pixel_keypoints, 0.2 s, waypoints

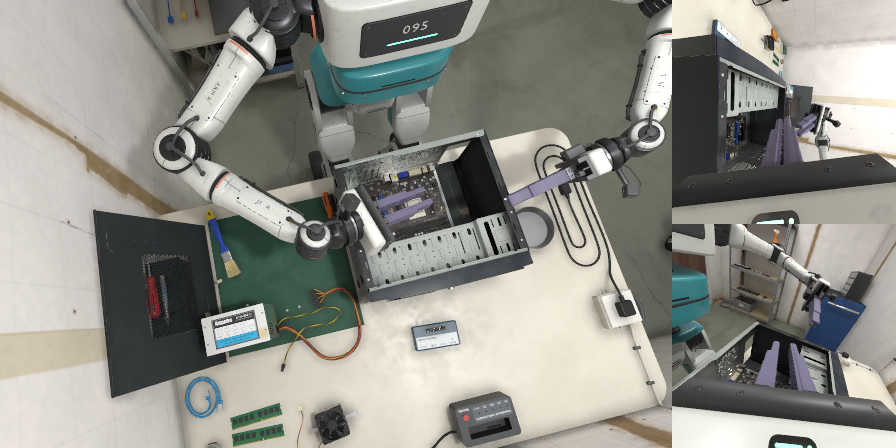R 180 -53 822, 86 -33 39, 46 83 -33, 18. L 375 -52 822, -87 44 22, -21 6 -98, 1. Base. Camera 1802, -1 -22 -97

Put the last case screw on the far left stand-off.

R537488492585452475593477477 L725425511671458494668459487 B500500500
